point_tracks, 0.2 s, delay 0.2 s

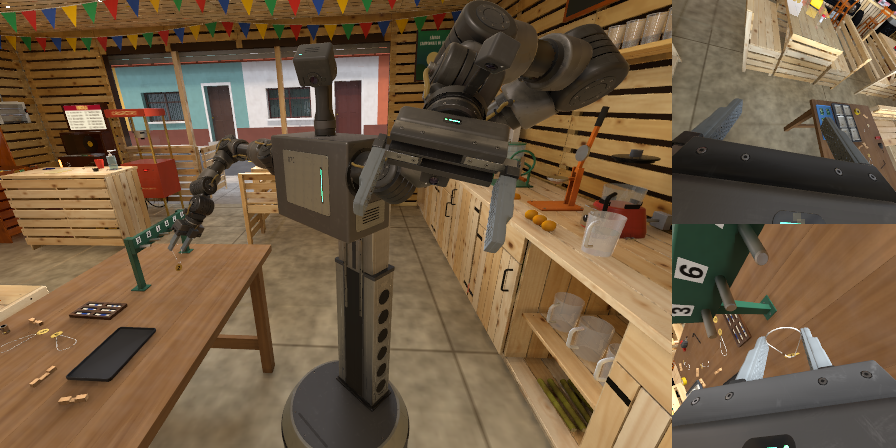R -655 98 1239, -54 83 13, 43 14 89, 47. L 82 -6 275, -36 81 -47, -93 -28 23, 110. Base. Camera 1467, -3 -93 -36
0: (190.3, 222.7, 1.224)
1: (168.9, 246.1, 1.210)
2: (183.4, 247.3, 1.269)
10: (447.8, 129.8, 0.332)
11: (356.8, 198.2, 0.291)
12: (499.3, 236.7, 0.260)
base: (0.000, 0.000, 0.000)

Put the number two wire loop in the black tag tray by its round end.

0: (177.2, 231.9, 1.148)
1: (157.7, 259.5, 1.134)
2: (174.3, 261.3, 1.179)
10: (448.0, 130.1, 0.331)
11: (357.0, 198.5, 0.290)
12: (499.6, 237.2, 0.260)
